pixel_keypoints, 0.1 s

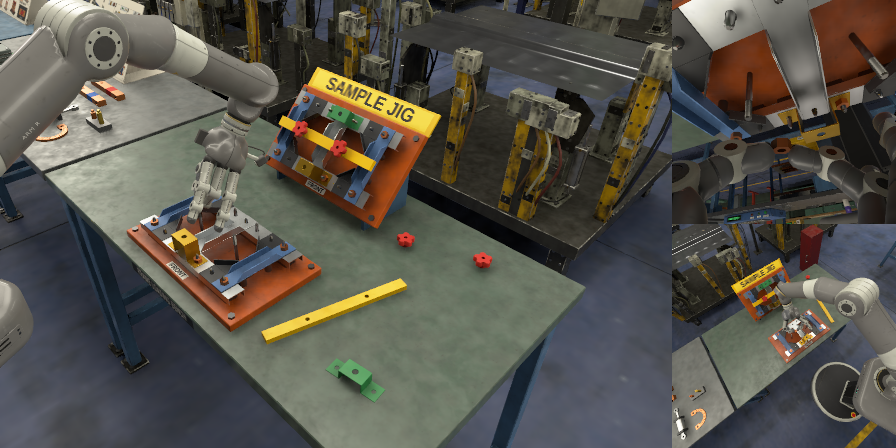R -304 -52 1183, -47 85 23, 38 44 -81, 12, tips 0 -21 158, 30 94 176, 0 14 161, -30 94 177. Base. Camera 812, 1 -80 -60

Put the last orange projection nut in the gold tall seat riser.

R380407479355468490354473497t500507496i500500500m500489494 B500500500
